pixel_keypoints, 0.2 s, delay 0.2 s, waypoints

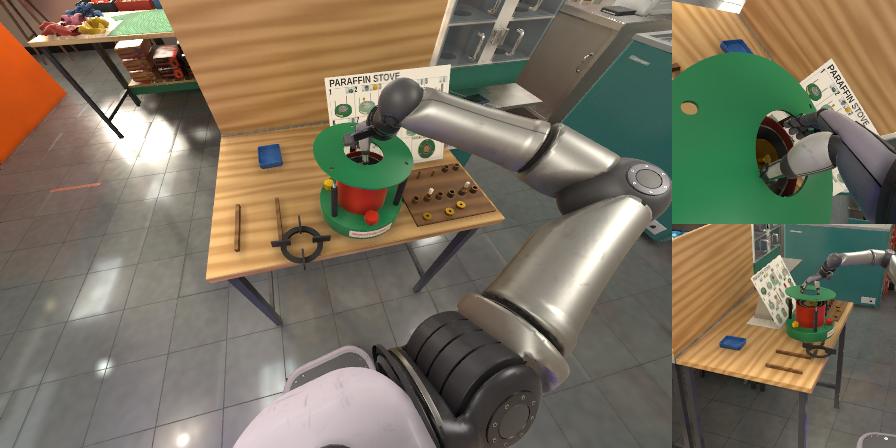R 64 -166 553, 0 57 82, -27 -79 55, 72, tips 15 5 107, 17 89 104, 3 89 106, -10 91 102. Base. Head -22 55. Camera 560, 0 -57 -82

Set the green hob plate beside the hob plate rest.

R474324467490416474471381475t504461483i500500500m498528486r496510495 B500501500 E500500
